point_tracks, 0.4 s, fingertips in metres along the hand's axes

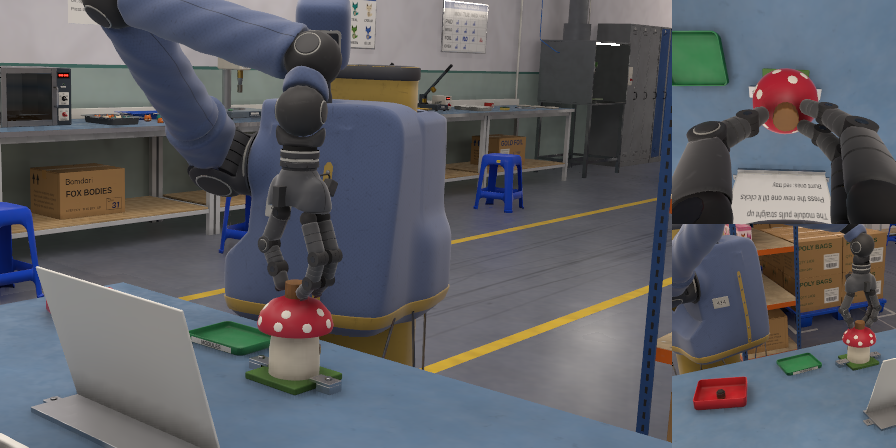R -62 89 1513, -4 98 17, 73 14 -66, 39, tips 0 -32 177, 15 30 178, -15 30 178. Camera 1309, 3 -98 -17
0: (297.4, 204.0, 1.493)
1: (281.9, 276.8, 1.533)
2: (308.7, 283.8, 1.494)
3 thumb: (0.000, -0.032, 0.177)
4 index: (0.015, 0.030, 0.178)
5 middle: (-0.015, 0.030, 0.178)

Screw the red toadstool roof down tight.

0: (296.8, 204.2, 1.491)
1: (275.5, 280.2, 1.510)
2: (313.6, 280.9, 1.514)
4 index: (0.015, 0.031, 0.178)
5 middle: (-0.015, 0.029, 0.178)
